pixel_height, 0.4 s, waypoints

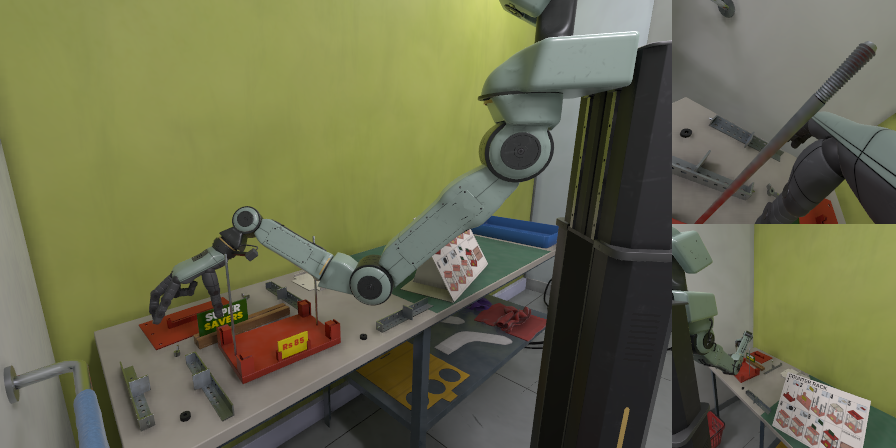R -364 401 765, -18 98 -8, -86 -20 -46, 115, tips 19 -13 147, 31 125 149, 8 126 150, -13 48 79. Base. Camera 528, -1 24 97, 100 2 0

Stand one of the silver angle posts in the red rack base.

R194327103492486485479t500516501i500487501m500489500r500500500 B500500500
